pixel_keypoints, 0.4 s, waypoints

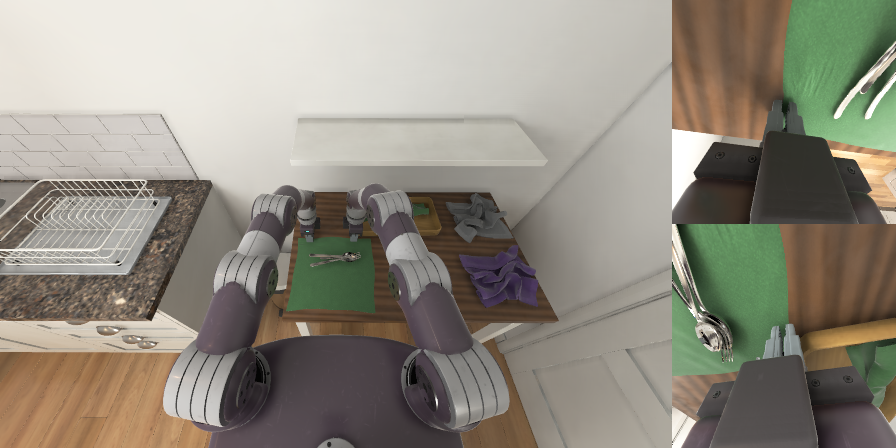R 72 53 988, 0 60 80, -1 -80 60, 7. L -105 56 998, 0 61 79, -1 79 -61, 8. Base. Head 0 52. Camera 836, 0 -61 -79

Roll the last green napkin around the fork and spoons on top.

R519492500517521504517517496 L471492500473522504474518497 B500501500
